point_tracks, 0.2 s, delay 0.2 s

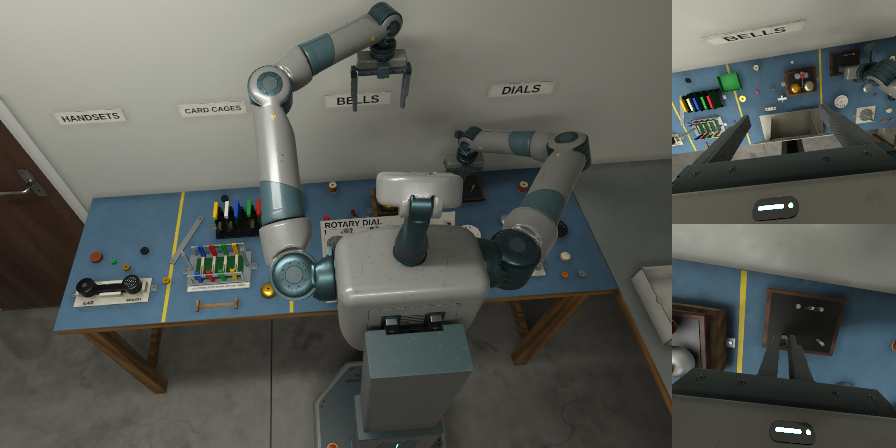R 452 -146 1752, 1 51 86, 100 -6 3, 15. L 124 -349 1350, 2 58 81, 100 -7 3, 128. Base. Camera 1421, -2 -58 -81
0: (461.5, 164.8, 1.649)
1: (449.8, 184.7, 1.751)
2: (458.8, 184.2, 1.752)
10: (380.1, 68.2, 1.252)
11: (402.8, 101.7, 1.352)
12: (352.3, 105.0, 1.348)
base: (0.000, 0.000, 0.000)

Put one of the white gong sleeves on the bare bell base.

0: (461.7, 165.6, 1.649)
1: (452.1, 185.4, 1.751)
2: (457.3, 185.1, 1.752)
10: (380.3, 68.3, 1.252)
11: (403.0, 101.7, 1.351)
12: (352.6, 105.0, 1.347)
